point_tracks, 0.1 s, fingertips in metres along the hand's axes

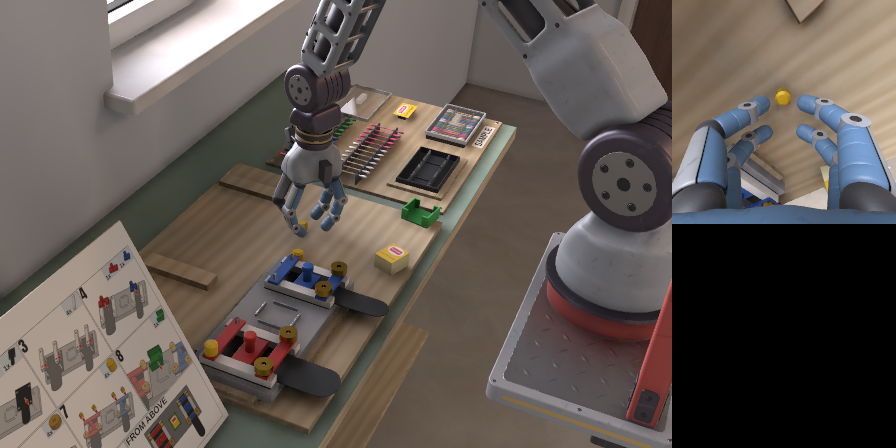R -46 -6 1529, -7 82 56, 87 -22 43, 27, tips 19 -22 146, 18 22 147, -18 22 147, -18 -22 146. Camera 899, 6 -83 -56
0: (311.7, 157.0, 1.462)
1: (295.0, 222.3, 1.519)
2: (320.2, 216.1, 1.539)
3 thumb: (0.019, -0.022, 0.146)
4 index: (0.018, 0.022, 0.147)
5 middle: (-0.018, 0.022, 0.147)
6 ring: (-0.018, -0.022, 0.146)

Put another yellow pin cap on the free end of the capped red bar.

0: (311.3, 164.2, 1.469)
1: (295.7, 228.7, 1.527)
2: (318.7, 223.0, 1.546)
3 thumb: (0.019, -0.020, 0.146)
4 index: (0.018, 0.017, 0.146)
5 middle: (-0.018, 0.018, 0.146)
6 ring: (-0.018, -0.018, 0.145)
